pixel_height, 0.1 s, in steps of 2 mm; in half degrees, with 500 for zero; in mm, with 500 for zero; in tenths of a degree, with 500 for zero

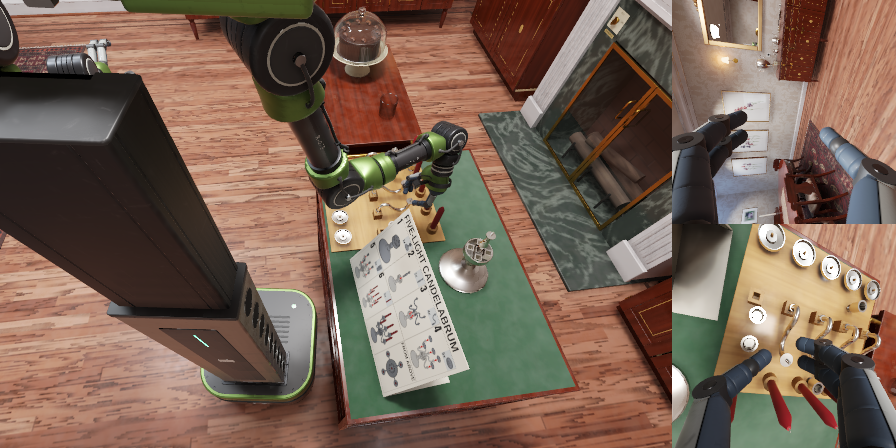R 264 868 653, -36 92 17, -44 -32 83, 27, tips 0 -22 146, 12 21 146, -12 22 147. L -610 585 884, -22 18 96, 3 98 -18, 80, tips 0 49 146, 12 -48 147, -12 -48 147. Base. Camera 1817, 2 85 53, 100 -2 0

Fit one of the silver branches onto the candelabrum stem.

R397198464515533488501t500500500i500500500m500500500 L110062616500500500501t500500500i500500500m500500500 B500500500
